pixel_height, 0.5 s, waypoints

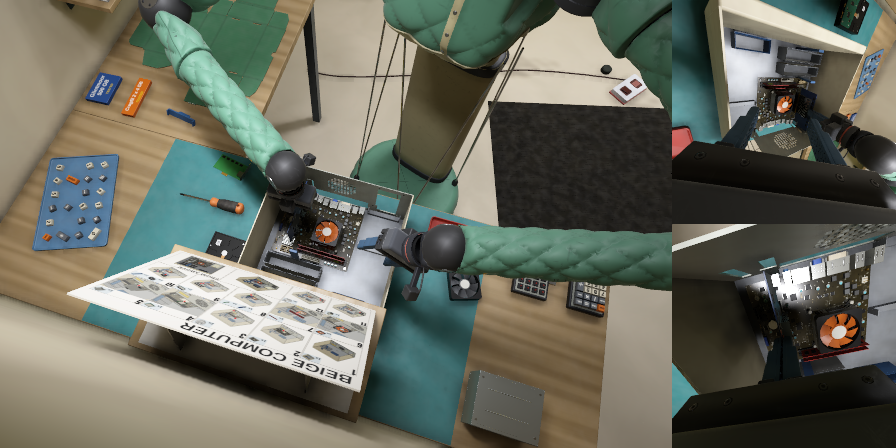R -115 1023 441, 1 100 1, 95 -1 -30, 1. L 79 892 275, -53 82 21, -76 -57 31, 68. Base. Camera 1138, -1 93 36, 100 1 0

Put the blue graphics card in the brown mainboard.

R295207116500500500499 L375252246 B500500500
